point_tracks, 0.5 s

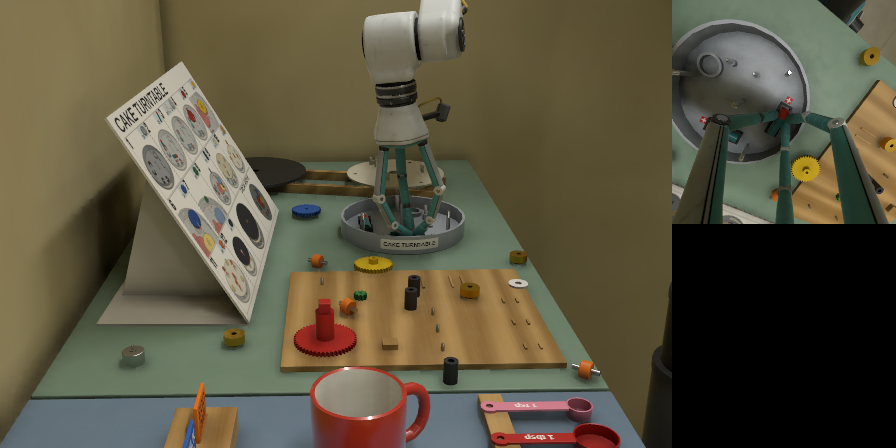R 116 12 1205, 13 93 35, 4 35 -94, 7, tips 0 -17 199, 5 5 198, -4 5 198. Base. Camera 459, -1 -94 -35
0: (402.5, 156.2, 1.163)
1: (409.4, 227.7, 1.217)
2: (411.7, 233.9, 1.192)
3: (0.000, -0.017, 0.199)
4: (0.005, 0.005, 0.198)
5: (-0.004, 0.005, 0.198)
base: (0.000, 0.000, 0.000)

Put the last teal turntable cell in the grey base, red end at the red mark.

0: (402.4, 158.9, 1.164)
1: (409.5, 231.0, 1.215)
2: (411.3, 235.6, 1.197)
3: (0.000, -0.014, 0.198)
4: (0.009, 0.005, 0.198)
5: (-0.009, 0.005, 0.197)
